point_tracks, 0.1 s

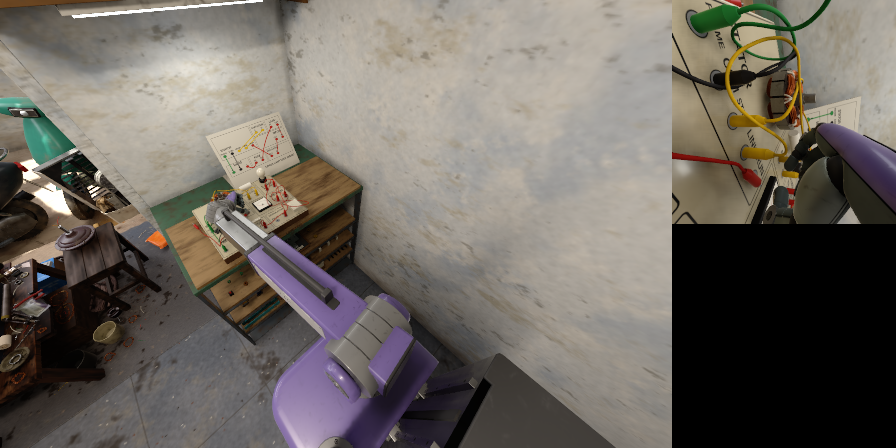R -411 -74 1019, 47 10 88, -69 -59 43, 6, tips 17 30 104, 18 66 105, 6 36 87, -8 32 78, -18 32 71. Base. Head -42 50. Camera 1673, 0 -65 -76
0: (220.5, 201.9, 0.914)
1: (246.1, 208.3, 1.013)
2: (243.2, 205.1, 1.025)
3: (0.017, 0.030, 0.104)
4: (0.018, 0.066, 0.105)
5: (0.006, 0.036, 0.087)
6: (-0.008, 0.032, 0.078)
7: (-0.018, 0.032, 0.071)
base: (0.000, 0.000, 0.000)
head: (-0.734, 0.866)

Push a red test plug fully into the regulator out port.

0: (219.9, 202.6, 0.910)
1: (245.9, 209.1, 1.009)
2: (243.1, 205.9, 1.020)
5: (0.006, 0.036, 0.086)
6: (-0.008, 0.031, 0.078)
